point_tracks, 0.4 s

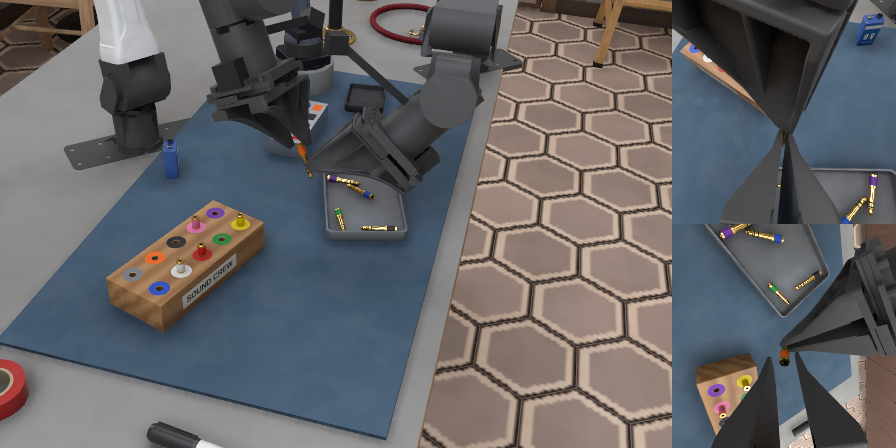R -45 -101 891, 30 90 33, 87 -10 -49, 21. L -25 -73 900, -74 61 30, 7 -37 93, 5. Camera 583, 4 -80 -60
0: (262.2, 34.5, 0.851)
1: (281.5, 138.6, 0.901)
2: (311.1, 133.0, 0.881)
10: (391.4, 93.0, 0.864)
11: (314.4, 157.2, 0.911)
12: (312.4, 163.5, 0.888)

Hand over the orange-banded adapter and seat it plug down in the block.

0: (264.1, 41.9, 0.854)
1: (283.4, 145.3, 0.904)
2: (312.9, 139.8, 0.884)
10: (391.4, 92.9, 0.864)
11: (314.3, 157.8, 0.909)
12: (312.6, 162.9, 0.891)
